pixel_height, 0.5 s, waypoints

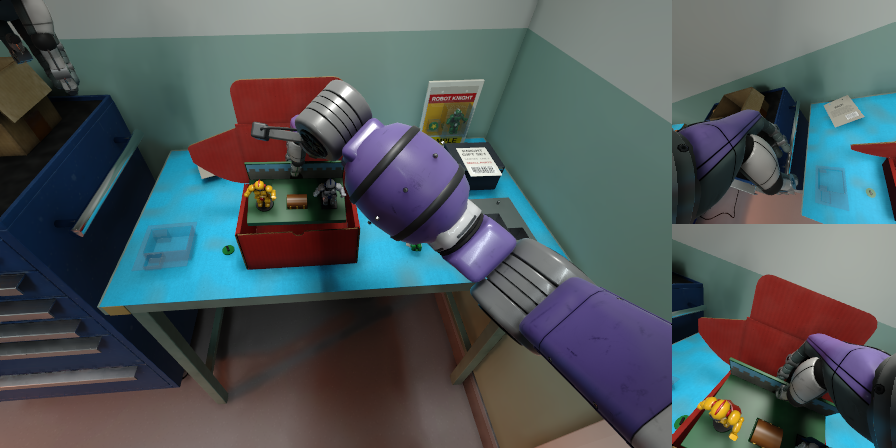R -75 359 476, -27 95 15, -5 -17 98, 0, tips 14 40 124, 23 53 125, 6 54 125, -10 43 56. L -360 185 436, 10 99 -11, 64 -15 -76, 34, tips 15 -22 124, 23 -71 126, 6 -71 125, -10 -40 66. Base. Head -8 47. Camera 556, 0 73 68, 100 0 0

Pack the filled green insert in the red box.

R294167185500500500501t502527488i498490495m499488494r500500500 L065078372500500500499t500500500i500500500m500500500r500500500 B500500500
